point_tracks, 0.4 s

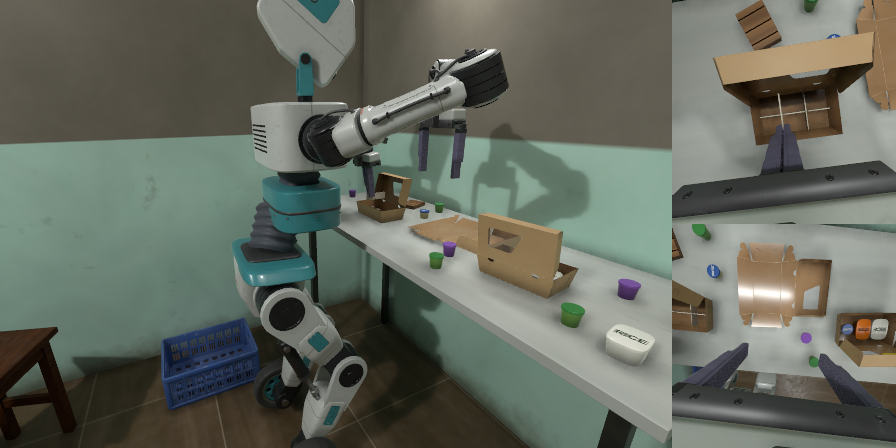R 293 -154 959, 1 95 31, 41 28 -87, 128. L 138 -120 1322, 17 91 38, 45 27 -85, 1. Base. Camera 390, -1 -95 -31
0: (440.5, 125.8, 0.921)
1: (420.7, 165.9, 1.023)
2: (455.5, 173.2, 0.894)
10: (365.6, 163.1, 1.276)
11: (371.2, 193.2, 1.313)
12: (368.3, 192.1, 1.331)
base: (0.000, 0.000, 0.000)

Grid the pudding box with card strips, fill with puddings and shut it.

0: (440.5, 125.9, 0.921)
1: (420.7, 165.9, 1.023)
2: (455.5, 173.2, 0.894)
10: (366.4, 170.6, 1.287)
11: (371.5, 200.3, 1.324)
12: (368.9, 199.2, 1.342)
